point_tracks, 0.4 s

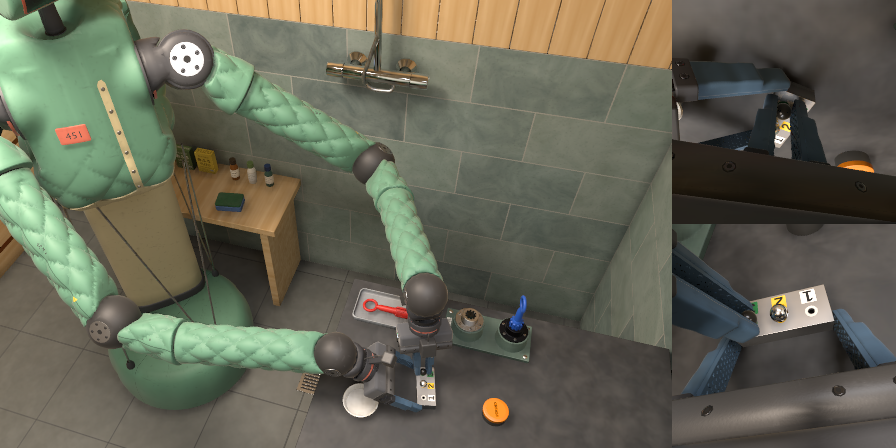R 171 353 1261, 83 41 37, -7 74 -67, 90. L 191 317 1270, 6 84 54, 99 -10 6, 14. Camera 1192, -3 -67 -74
0: (369.0, 366.9, 1.216)
1: (412.9, 361.9, 1.298)
2: (414.1, 408.5, 1.224)
10: (423.3, 326.5, 1.205)
11: (429.5, 366.1, 1.271)
12: (414.2, 368.0, 1.269)

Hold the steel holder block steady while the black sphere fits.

0: (368.8, 366.8, 1.216)
1: (412.9, 363.8, 1.294)
2: (414.0, 406.1, 1.227)
10: (423.0, 326.5, 1.205)
11: (432.9, 365.6, 1.271)
12: (410.8, 368.3, 1.269)
